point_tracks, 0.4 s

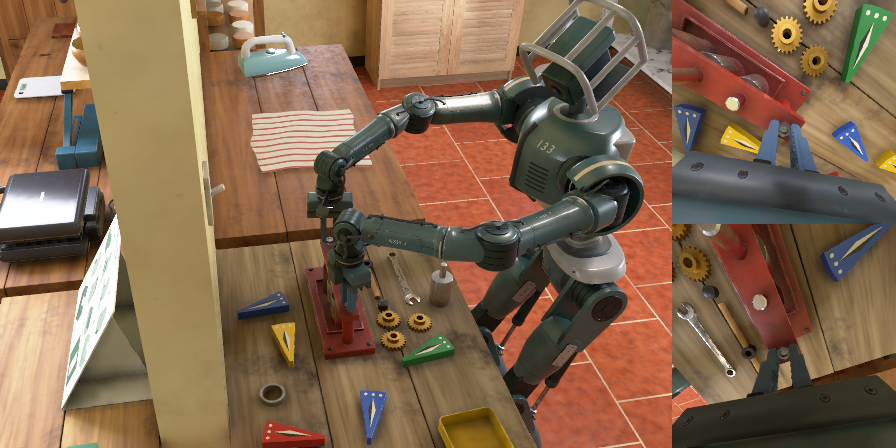R -16 32 1891, -1 81 58, -100 1 -2, 16. L 28 177 1691, 0 82 57, 51 49 -71, 16. Base. Camera 1269, 1 -81 -58
0: (328.9, 196.0, 1.821)
1: (335.8, 235.6, 1.892)
2: (321.5, 235.7, 1.891)
10: (348.2, 259.3, 1.623)
11: (351.7, 306.1, 1.679)
12: (343.4, 297.0, 1.704)
base: (0.000, 0.000, 0.000)

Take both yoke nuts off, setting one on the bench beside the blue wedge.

0: (328.6, 195.3, 1.820)
1: (330.9, 233.5, 1.895)
2: (325.8, 237.0, 1.883)
10: (348.2, 257.9, 1.622)
11: (351.7, 300.6, 1.689)
12: (342.9, 299.6, 1.692)
